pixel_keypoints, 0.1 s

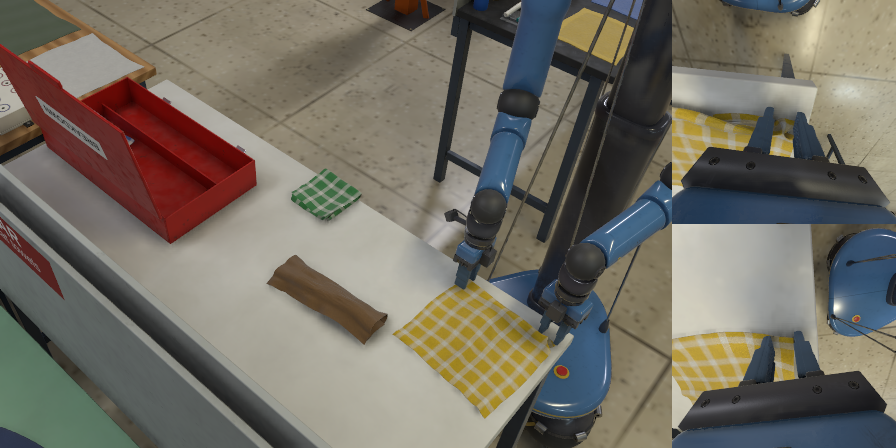R 306 128 1670, -10 74 67, 66 -45 60, 30. L 477 240 1567, -9 74 67, 69 53 -49, 30. Base. Camera 1305, 3 -69 -72

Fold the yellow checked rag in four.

R640520496622584495636566498 L731602496724666496705646496 B500500500
